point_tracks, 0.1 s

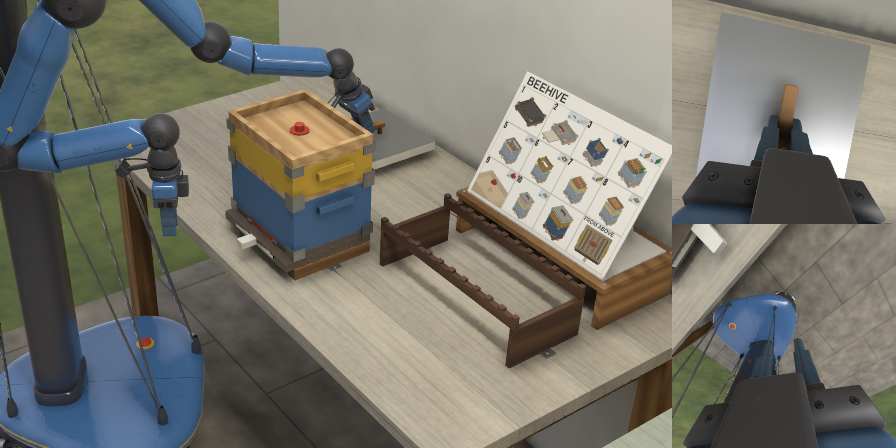R -352 3 2259, 0 84 54, 7 54 -84, 28. L 78 -250 2778, 32 64 69, 57 45 -69, 18. Base. Camera 1381, 1 -84 -54
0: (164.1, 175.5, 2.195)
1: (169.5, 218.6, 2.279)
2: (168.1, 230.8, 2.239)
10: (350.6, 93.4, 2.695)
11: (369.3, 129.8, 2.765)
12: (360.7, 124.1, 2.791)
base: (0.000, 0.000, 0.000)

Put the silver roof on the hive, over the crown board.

0: (163.6, 175.6, 2.194)
1: (169.2, 218.7, 2.279)
2: (167.8, 230.8, 2.239)
10: (350.4, 91.2, 2.691)
11: (367.3, 126.2, 2.767)
12: (362.8, 123.2, 2.781)
